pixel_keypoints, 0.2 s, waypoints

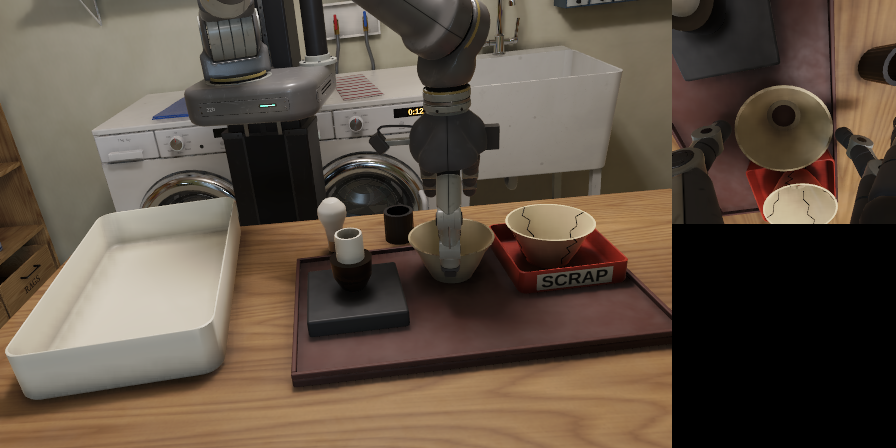R 161 10 784, 11 90 43, 18 -44 88, 130, tips 0 -78 176, 30 125 157, 0 76 178, -30 124 157. Camera 440, -11 -90 -42

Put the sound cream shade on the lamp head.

R609391502612545515612482490t500511499i500500500m500489500r500500500
